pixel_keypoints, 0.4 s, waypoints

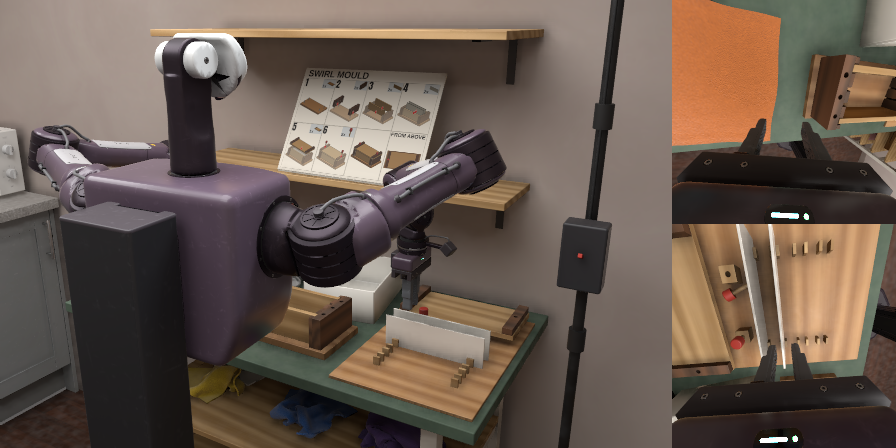R 167 174 1433, 0 95 30, -51 26 -82, 21. L -353 103 1626, 23 96 16, 83 -11 -55, 50. Base. Camera 1588, 0 -95 -30

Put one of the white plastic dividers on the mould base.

R607554476608625477601636476 L349491500371557500352560500
